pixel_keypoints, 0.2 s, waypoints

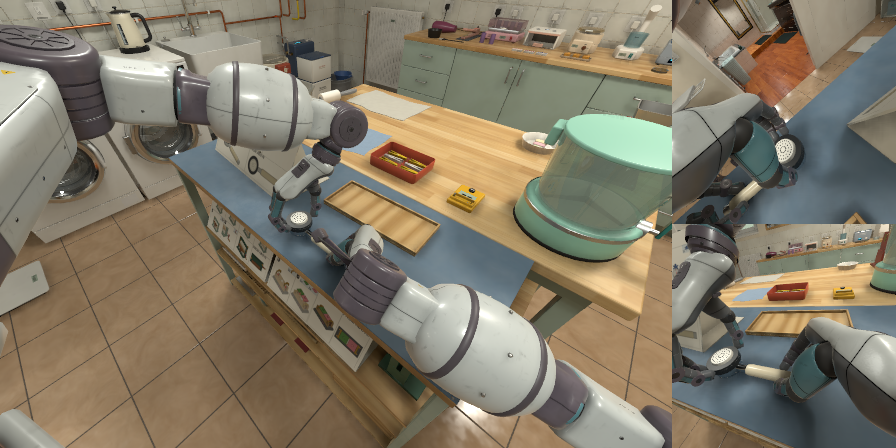R 6 65 640, -48 25 84, 66 -52 54, 7, tips 22 37 153, 24 74 155, 9 56 78. L -94 -18 689, 0 71 70, 84 -38 39, 62, tips 20 -16 153, 33 -98 155, 8 -98 154. Base. Head 24 44. Camera 516, 0 -71 -70

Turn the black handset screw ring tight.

R531526499499544502504537496t498514496i502487496m500499501 L457428498472471516450504478t501505500i500494500m501492500 B500500500 E500500
